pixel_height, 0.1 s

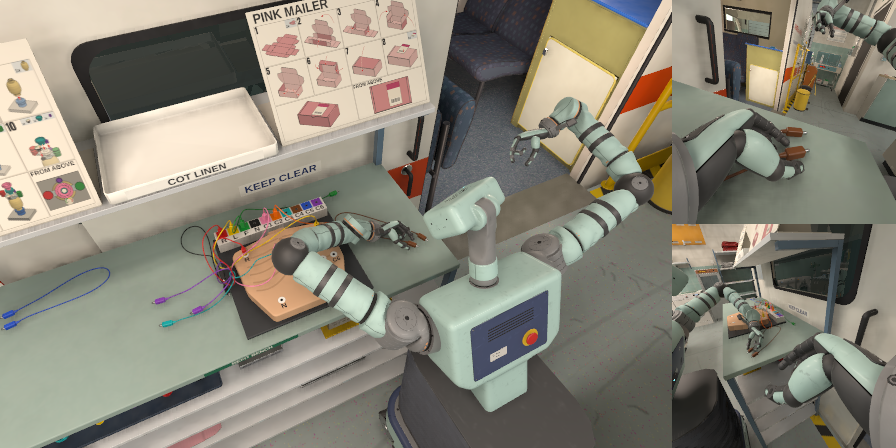R 540 897 999, -28 64 -71, -93 0 37, 16, tips 13 19 104, 13 59 105, 5 37 62. L 209 1086 840, 74 56 -37, -45 0 -89, 16, tips 13 -19 105, 13 -59 105, 5 -37 62. Base. Camera 1096, -1 76 65, 100 2 0

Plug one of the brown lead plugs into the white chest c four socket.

R519160199500500500501t500500500i500501500m500500500 L408241011500500500497t500496500i500502500m500500500 B500500500
